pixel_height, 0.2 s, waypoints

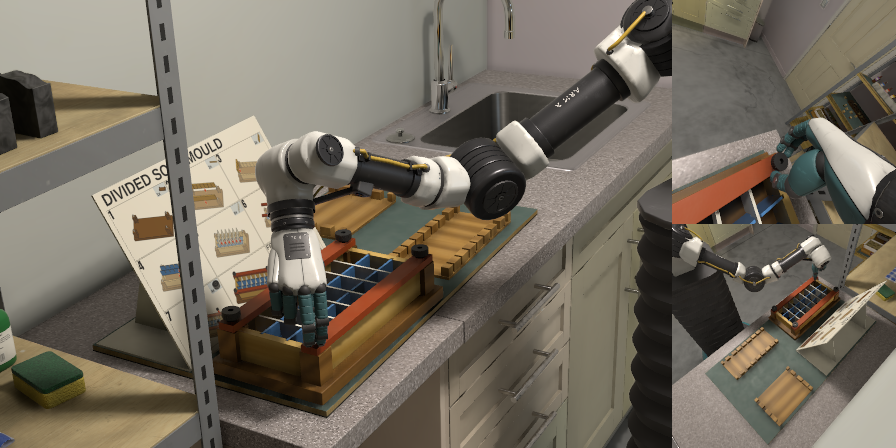R -71 702 1292, -1 100 1, 10 1 -99, 28, tips 15 25 124, 23 68 125, 7 68 126, -10 40 66, -22 39 60. Base. Camera 815, -2 39 92, 100 6 0

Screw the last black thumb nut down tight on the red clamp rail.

R313328113500471499491t500505500i500495500m500494500r499500500l500500500 B500500500
